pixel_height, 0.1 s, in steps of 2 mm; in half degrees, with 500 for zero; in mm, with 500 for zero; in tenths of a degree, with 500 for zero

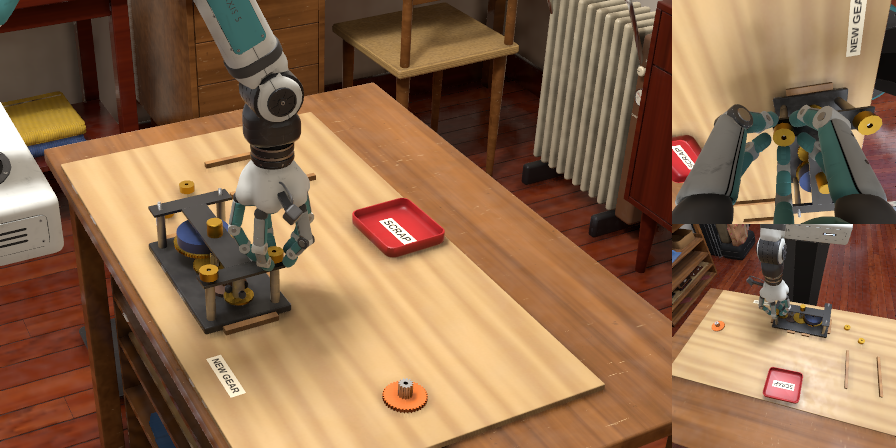R -77 880 1339, 0 100 -1, -81 0 59, 34, tips 0 -25 147, 24 -8 147, 15 20 147, -15 20 147, -24 -7 147. Base. Camera 1748, 1 53 85, 100 -1 0

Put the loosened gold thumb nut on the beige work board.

R273251434500553499499t500500500i500500500m500501500r500500500l500500500 B500500500
